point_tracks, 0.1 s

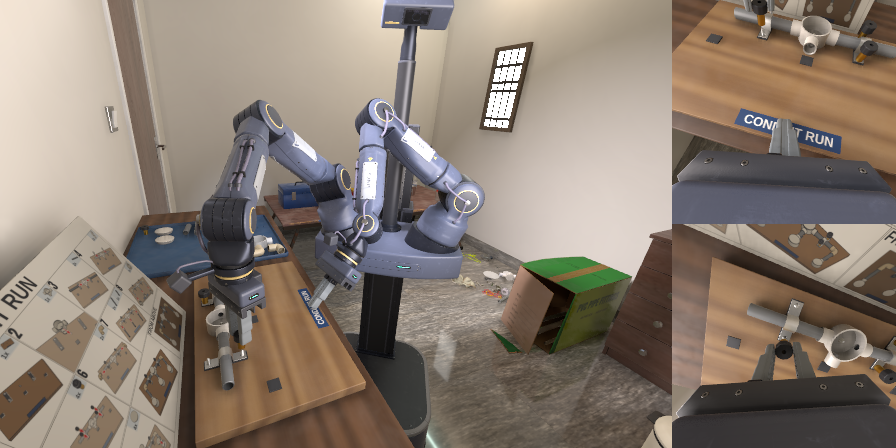R -178 201 561, -4 93 37, -74 -27 61, 25. L -52 189 728, -59 80 -10, -58 -33 75, 0. Base. Camera 478, 4 -93 -36
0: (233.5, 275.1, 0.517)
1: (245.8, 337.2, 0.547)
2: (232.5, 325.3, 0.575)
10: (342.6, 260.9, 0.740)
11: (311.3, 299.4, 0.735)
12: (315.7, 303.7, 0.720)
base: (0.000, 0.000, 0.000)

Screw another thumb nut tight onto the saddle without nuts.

0: (233.7, 276.3, 0.518)
1: (242.1, 334.8, 0.556)
2: (236.2, 329.4, 0.568)
10: (343.6, 265.5, 0.746)
11: (314.3, 304.6, 0.745)
12: (318.7, 309.0, 0.729)
